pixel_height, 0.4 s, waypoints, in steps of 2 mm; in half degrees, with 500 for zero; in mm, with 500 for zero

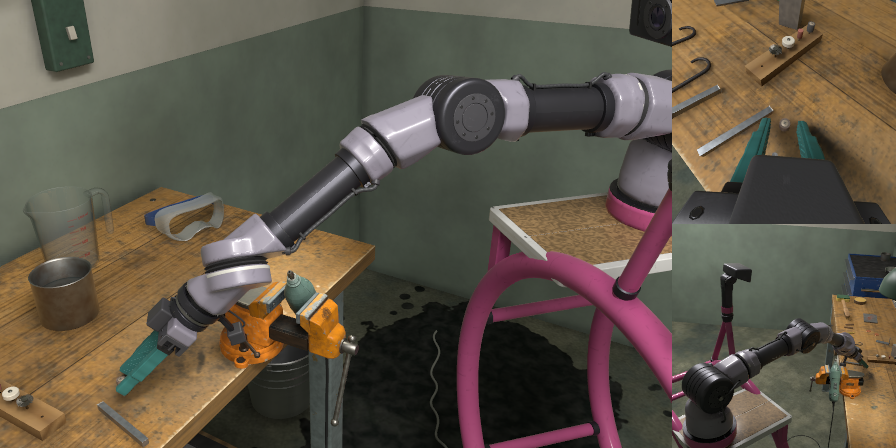R -307 627 721, -69 71 -12, -17 0 99, 33. Camera 1515, 0 46 89, 100 0 0

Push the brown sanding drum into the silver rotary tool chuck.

R123378441500500500500
